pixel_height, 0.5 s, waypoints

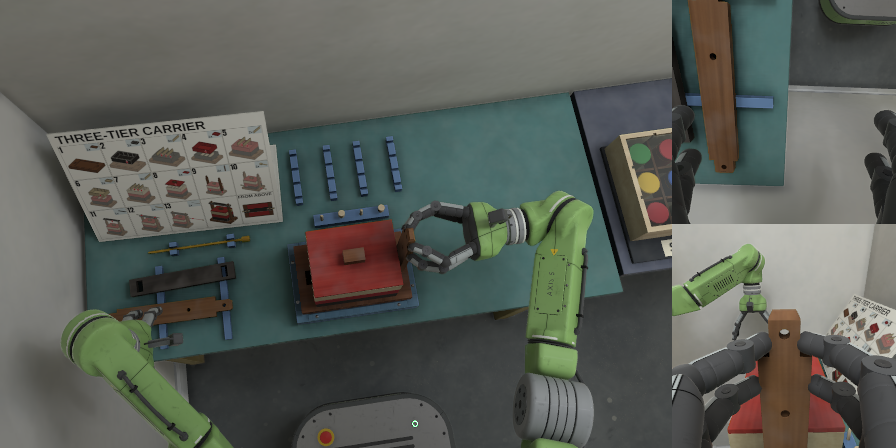R 120 957 235, -99 0 -14, -14 -1 99, 16, tips 19 -15 146, 18 17 146, -18 25 145, -18 -25 146. L -346 1115 63, 0 100 0, 16 0 -99, 126, tips 18 74 147, 18 -74 147, -18 -74 147, -18 74 147. Base. Camera 1235, -1 96 26, 100 1 0

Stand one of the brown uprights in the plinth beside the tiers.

R410240273500500499485t500523489i500468484m500468487r500532486 L150351120500500500500i500500500m500500500 B500500500
